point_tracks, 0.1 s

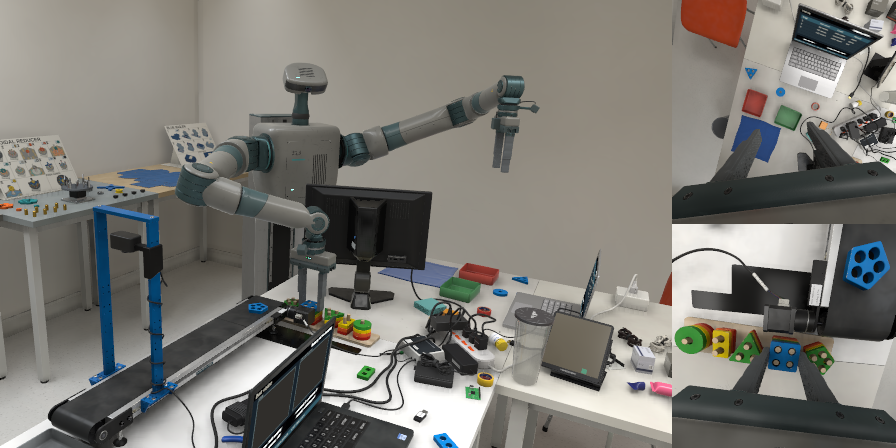R -73 238 1646, -5 96 27, -87 -17 46, 52. L 549 -192 1845, -5 96 26, 1 26 -96, 84. Base. Camera 732, 5 -96 -26
0: (311.9, 265.0, 1.613)
1: (320.7, 305.9, 1.629)
2: (300.2, 300.1, 1.662)
10: (504.3, 129.3, 1.814)
11: (504.4, 168.2, 1.795)
12: (495.1, 163.1, 1.895)
base: (0.000, 0.000, 0.000)

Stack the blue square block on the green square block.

0: (311.4, 265.1, 1.614)
1: (322.6, 306.6, 1.625)
2: (297.8, 299.8, 1.665)
10: (504.3, 129.3, 1.814)
11: (504.4, 168.2, 1.795)
12: (495.1, 163.1, 1.896)
